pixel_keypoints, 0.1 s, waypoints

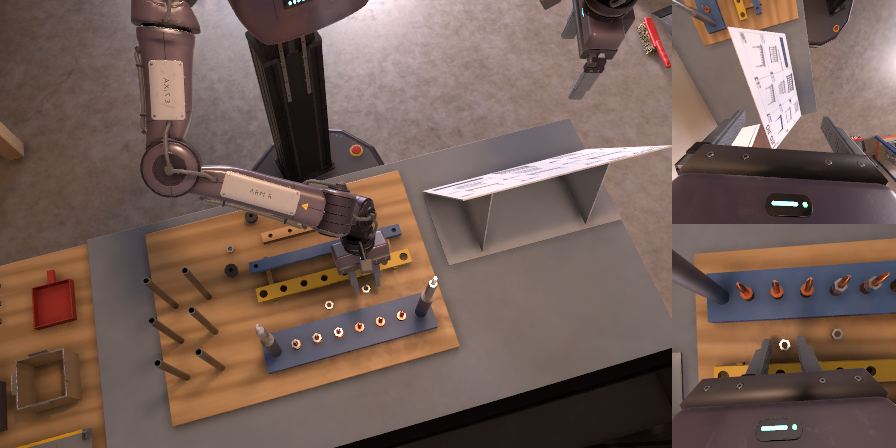R 65 128 1204, 15 72 67, -96 28 -8, 36. L 382 -261 900, 3 39 92, 6 -92 38, 110. Base. Camera 1216, -3 -39 -92

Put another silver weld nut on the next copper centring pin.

R522535518539586516519596517 L766174499 B500500500
